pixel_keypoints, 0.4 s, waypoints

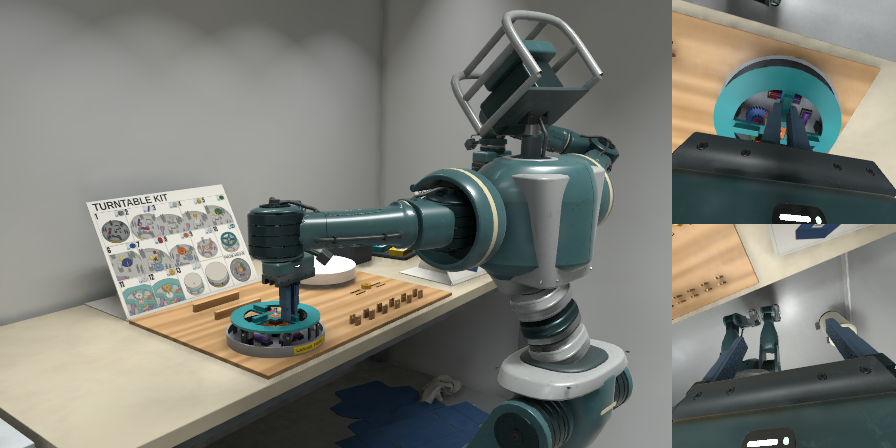R 398 -67 1674, 0 98 19, 73 -13 67, 110. L -97 187 1353, 0 98 20, -64 15 -75, 9. Base. Camera 531, 1 -98 -20

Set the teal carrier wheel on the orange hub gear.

R654390500 L452549500446636497459628503 B500500500
